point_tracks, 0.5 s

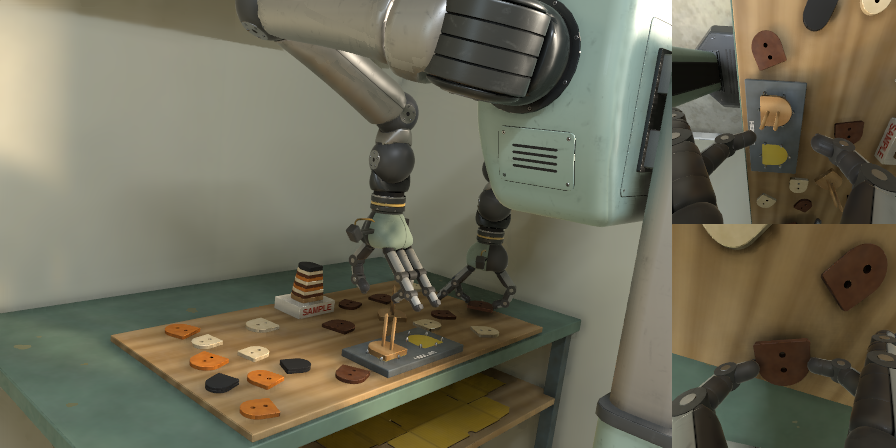R 331 184 1438, -9 98 18, -94 -15 32, 48, tips 0 -34 131, 23 96 135, 0 31 131, -23 96 135. L 77 122 1099, -7 98 17, -69 -17 71, 57, tips 0 38 135, 23 -102 130, 0 -36 137, -23 -102 130. Base. Camera 444, 10 -98 -18
0: (486.9, 252.6, 1.416)
1: (494.9, 306.4, 1.427)
2: (464.8, 300.8, 1.449)
3: (0.000, -0.034, 0.131)
4: (0.023, 0.096, 0.135)
5: (0.000, 0.031, 0.131)
6: (-0.023, 0.096, 0.135)
10: (384.9, 225.4, 1.079)
11: (363.2, 287.5, 1.126)
12: (395.4, 298.6, 1.072)
13: (0.000, 0.038, 0.135)
14: (0.023, -0.102, 0.130)
15: (0.000, -0.036, 0.137)
16: (-0.023, -0.102, 0.130)
base: (0.000, 0.000, 0.000)

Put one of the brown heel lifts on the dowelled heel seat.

0: (480.2, 222.8, 1.355)
1: (484.9, 278.2, 1.372)
2: (460.3, 274.8, 1.381)
3: (0.000, -0.026, 0.128)
4: (0.023, 0.093, 0.136)
5: (0.000, 0.020, 0.127)
6: (-0.023, 0.093, 0.136)
10: (308.8, 225.8, 1.139)
11: (289.7, 284.3, 1.187)
12: (318.6, 294.9, 1.136)
